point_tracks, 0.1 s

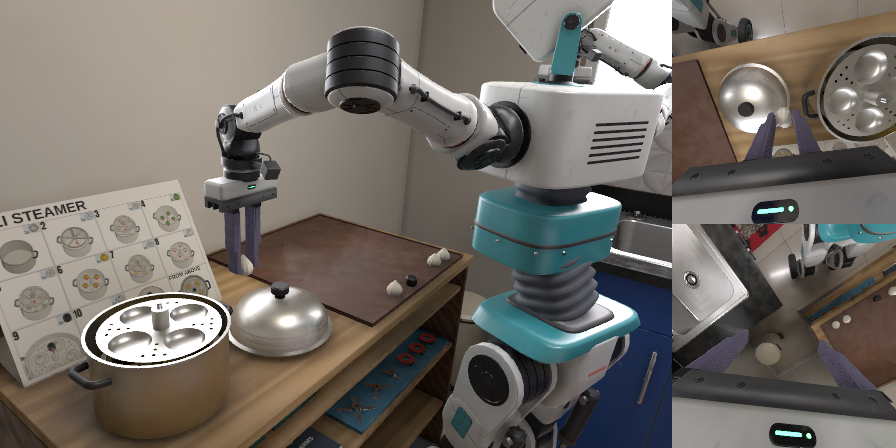R 601 -263 1323, -5 94 33, -98 2 -21, 128. L -172 73 892, -5 94 34, -61 24 -76, 31. Base. Camera 558, 5 -94 -33
0: (561.5, 82.8, 1.283)
1: (575.9, 128.5, 1.338)
2: (528.6, 127.4, 1.307)
10: (241.4, 200.3, 0.852)
11: (232.1, 266.1, 0.873)
12: (252.7, 257.9, 0.911)
base: (0.000, 0.000, 0.000)

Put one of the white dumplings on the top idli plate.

0: (561.4, 82.9, 1.283)
1: (575.8, 128.5, 1.338)
2: (528.5, 127.5, 1.308)
10: (209.5, 196.3, 0.814)
11: (201.4, 265.6, 0.833)
12: (221.9, 256.7, 0.873)
